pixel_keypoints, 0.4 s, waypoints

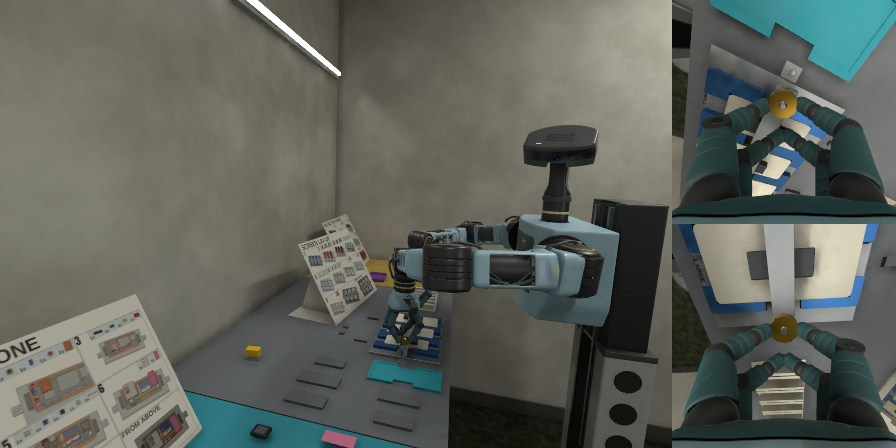R 290 277 1310, -2 99 15, -94 -8 34, 21, tips 18 -18 130, 19 19 131, -19 5 126, -19 -5 126. L 189 317 1038, -2 99 14, -99 0 -13, 21, tips 21 18 130, 19 -20 131, -19 -5 127, -19 5 127. Base. Camera 521, 2 -99 -15

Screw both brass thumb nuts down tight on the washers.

R581565499583614500576612498t501532483i498454465m500469475r500531475 L567604500561664501570664499t498468482i502546466m500533473r500467472 B500500500
